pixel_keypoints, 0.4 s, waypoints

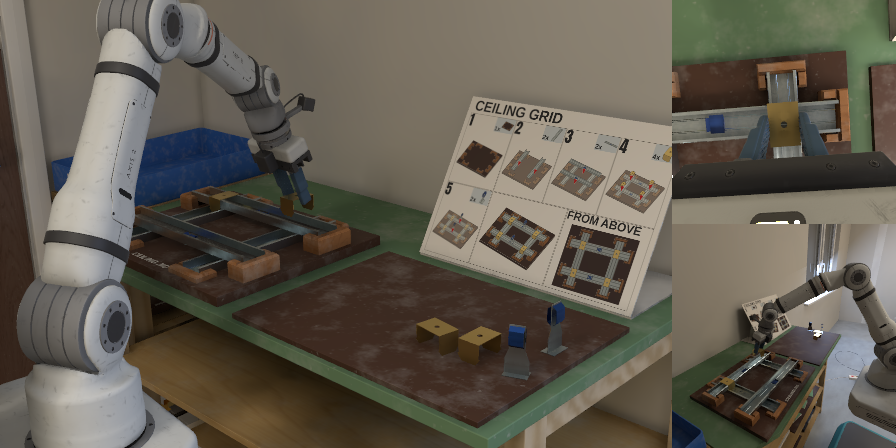R -73 -54 1743, 29 79 54, 70 21 -68, 34. Camera 1471, -3 -94 -33

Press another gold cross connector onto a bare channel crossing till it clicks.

R439391505457470498463473511
